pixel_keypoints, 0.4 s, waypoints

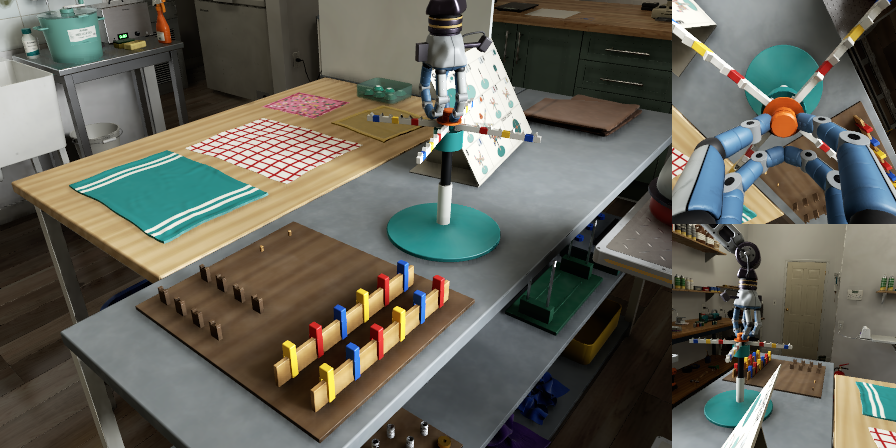R 201 -213 1117, 4 87 49, 25 46 -85, 20, tips 19 -18 146, 18 18 146, -18 5 141, -18 -5 141. Base. Camera 1499, -4 -87 -49

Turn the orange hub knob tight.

R606234512607325503600331520t500534481i500453468m500469479r500531479 B500500500
